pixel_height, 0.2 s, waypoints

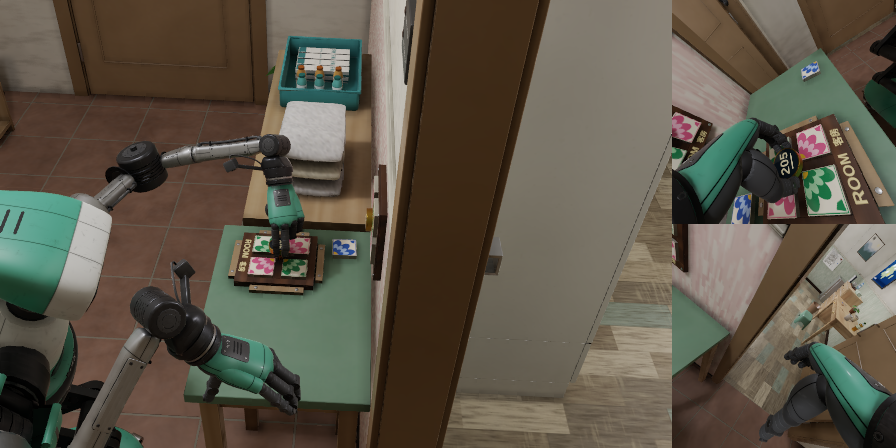R -94 854 611, 0 100 0, 100 0 6, 96, tips 15 -12 123, 21 106 124, 4 106 125, -13 107 122, -28 104 102. L -92 1077 1175, 1 100 -2, -23 2 97, 40, tips 15 -17 124, 24 -72 126, 7 -73 125, -10 -43 56, -22 -42 51. Base. Camera 1138, 2 65 76, 100 -3 0

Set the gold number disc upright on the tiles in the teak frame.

R249393284 L278244058501500500485t500489498i499505499m500506498r499500500l500500500 B500500500
